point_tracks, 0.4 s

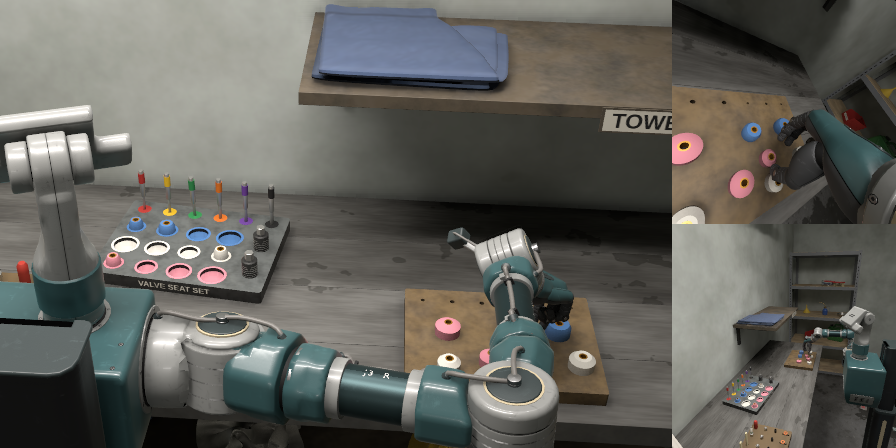R 298 160 1513, 0 82 58, 72 -40 56, 38, tips 15 20 124, 23 73 125, 6 73 126, -10 40 66, -21 39 60. Base. Camera 1058, 2 -83 -56
0: (537.0, 265.0, 1.444)
1: (516.2, 334.9, 1.497)
2: (539.0, 317.9, 1.530)
3: (0.015, 0.020, 0.124)
4: (0.023, 0.073, 0.125)
5: (0.006, 0.073, 0.126)
6: (-0.010, 0.040, 0.066)
7: (-0.021, 0.039, 0.060)
base: (0.000, 0.000, 0.000)

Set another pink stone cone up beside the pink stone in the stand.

0: (533.6, 282.6, 1.462)
1: (513.2, 351.2, 1.515)
2: (535.8, 334.0, 1.548)
5: (0.007, 0.074, 0.125)
6: (-0.010, 0.040, 0.065)
7: (-0.021, 0.039, 0.059)
